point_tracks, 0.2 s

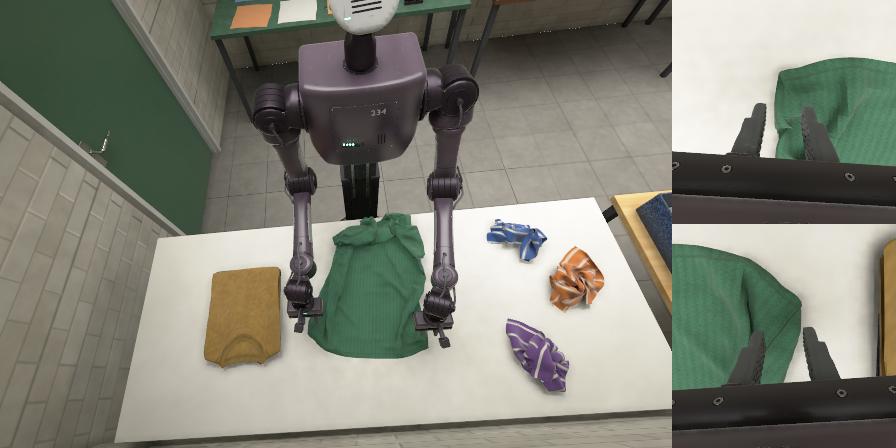R -89 333 1095, 10 65 76, -100 8 6, 36. L 306 357 1045, 10 64 76, -100 8 6, 33. Base. Camera 2014, -9 -45 -89
0: (303.2, 303.5, 1.004)
1: (317.1, 318.7, 1.093)
2: (301.2, 319.7, 1.097)
10: (432.7, 316.0, 0.954)
11: (419.5, 331.7, 1.046)
12: (435.8, 330.7, 1.043)
base: (0.000, 0.000, 0.000)

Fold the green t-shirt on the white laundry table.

0: (306.0, 312.5, 1.027)
1: (319.0, 326.2, 1.117)
2: (304.3, 327.1, 1.120)
10: (429.2, 326.2, 0.975)
11: (416.2, 340.1, 1.069)
12: (432.1, 339.1, 1.067)
